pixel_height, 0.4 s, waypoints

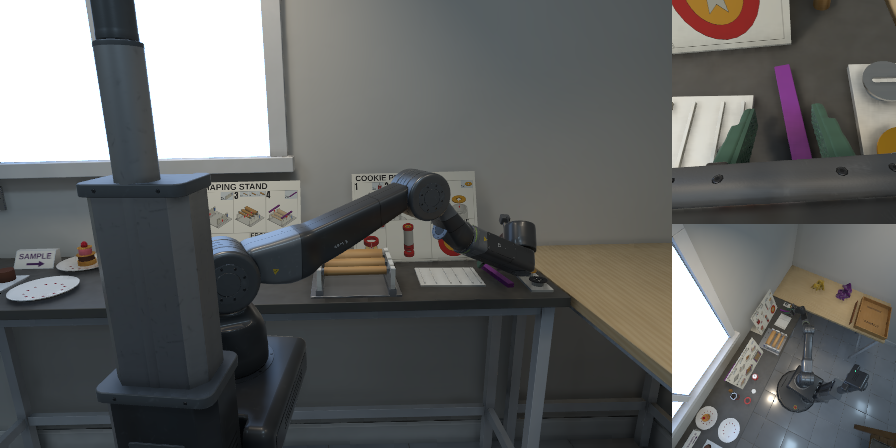R 459 461 1226, -2 62 79, 100 0 3, 51. Base. Camera 496, -1 26 97, 100 2 0

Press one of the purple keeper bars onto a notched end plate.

R489268016500500500500 B500500500
